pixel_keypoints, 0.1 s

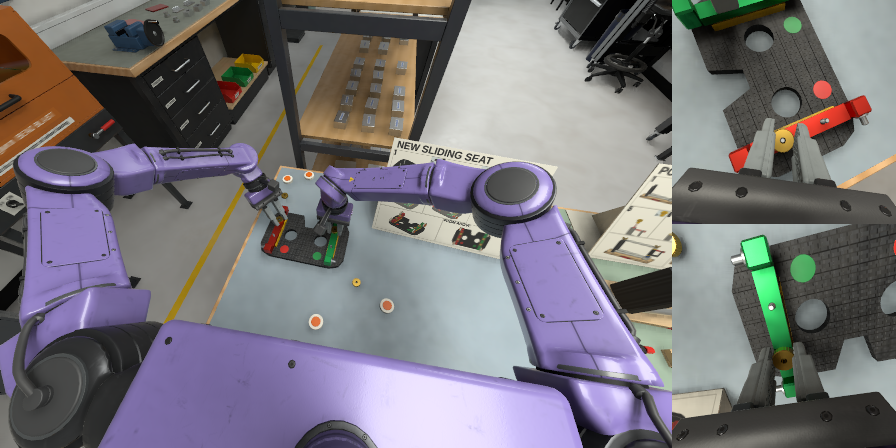R -3 16 715, 0 53 85, -97 -21 13, 23. L -186 -17 736, 35 76 55, -71 60 -37, 23. Base. Head 9 58. Camera 675, 0 -53 -85

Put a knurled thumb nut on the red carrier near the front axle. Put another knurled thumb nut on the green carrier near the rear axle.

R498473500500507502494505498 L423445500436499496450483504 B500500500
